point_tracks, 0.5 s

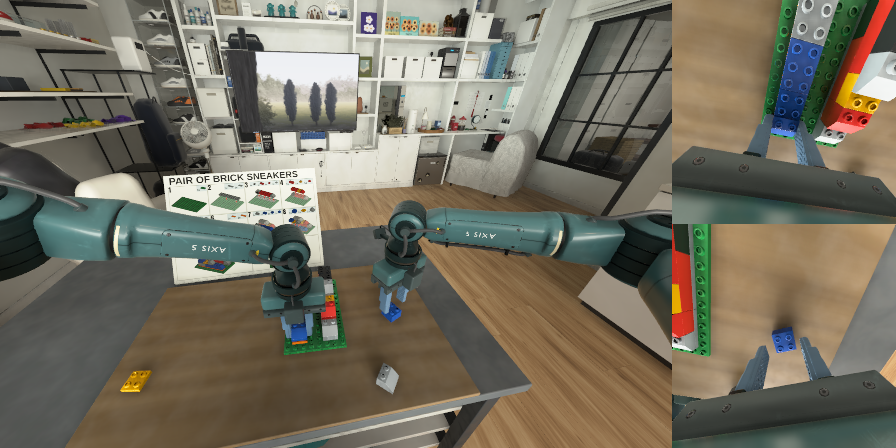R 130 175 508, 0 86 50, 82 -29 49, 44. L -77 218 465, 0 86 50, 99 -6 11, 31. Base. Camera 463, 0 -86 -50
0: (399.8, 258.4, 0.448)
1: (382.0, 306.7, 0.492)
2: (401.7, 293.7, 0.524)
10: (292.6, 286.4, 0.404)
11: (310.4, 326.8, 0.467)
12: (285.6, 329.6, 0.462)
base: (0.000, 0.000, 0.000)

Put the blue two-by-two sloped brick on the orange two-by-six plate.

0: (399.9, 258.4, 0.448)
1: (382.0, 306.6, 0.492)
2: (401.8, 293.7, 0.524)
10: (292.7, 292.5, 0.409)
11: (303.1, 332.5, 0.471)
12: (293.4, 333.6, 0.469)
base: (0.000, 0.000, -0.001)
